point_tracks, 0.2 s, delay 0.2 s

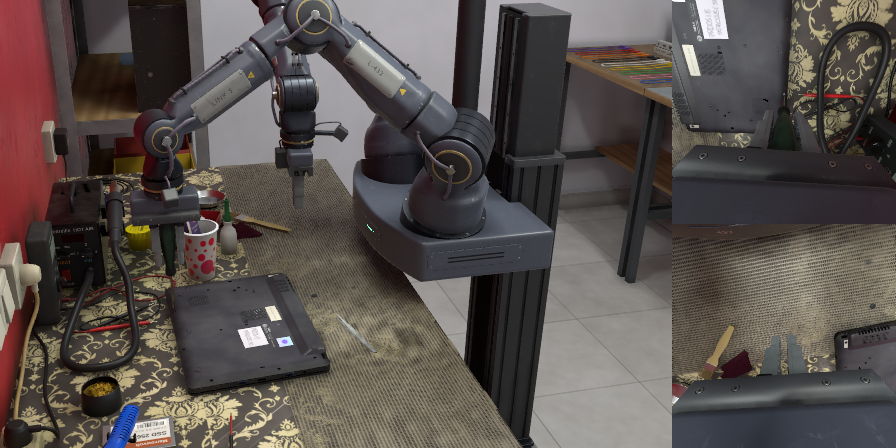R -77 -47 1637, -1 91 41, 16 40 -90, 8. L -288 58 1385, -1 91 41, -97 9 -23, 26. Base. Camera 747, 1 -91 -41
0: (296.8, 144.1, 1.588)
1: (296.7, 197.6, 1.649)
2: (298.2, 202.6, 1.625)
10: (162.7, 191.8, 1.336)
11: (154.7, 257.7, 1.379)
12: (181.9, 254.9, 1.390)
base: (0.000, 0.000, 0.000)

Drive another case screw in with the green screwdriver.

0: (296.8, 144.1, 1.588)
1: (296.7, 197.4, 1.650)
2: (298.3, 202.8, 1.624)
10: (162.8, 192.3, 1.337)
11: (162.5, 257.3, 1.383)
12: (174.3, 256.1, 1.388)
